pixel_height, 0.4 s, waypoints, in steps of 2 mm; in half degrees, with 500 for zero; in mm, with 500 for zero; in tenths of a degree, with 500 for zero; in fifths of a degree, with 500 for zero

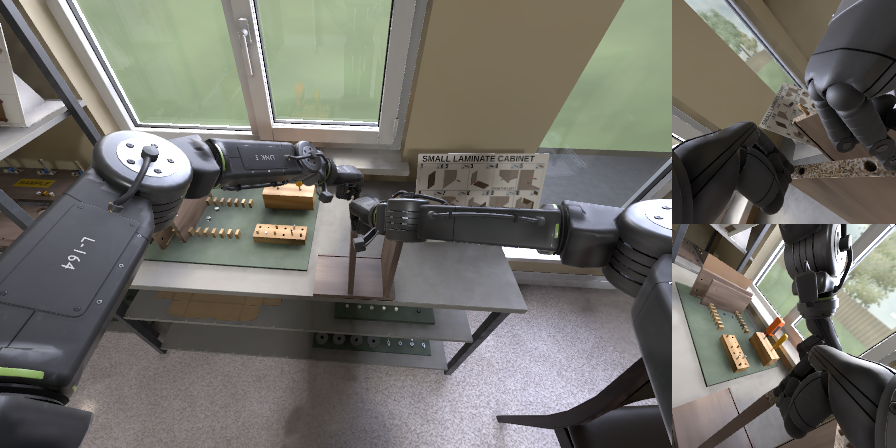R 46 479 440, -10 97 22, -42 -24 88, 0, tips 18 37 68, 14 43 105, 5 36 63, -8 34 56, -19 33 50. L 47 478 543, 20 97 13, -83 23 -50, 0, tips 18 -37 68, 14 -41 105, 5 -36 63, -8 -34 55, -19 -32 50. Base. Head 4 47. Camera 1512, 0 73 69, 100 0 0

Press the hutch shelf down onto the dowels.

R355221524496500499500t500500500i501493497m500500500r500500499l500500500 L354192523497501502500t500500500i501503499m500500500r500500500l500500500 B500500500
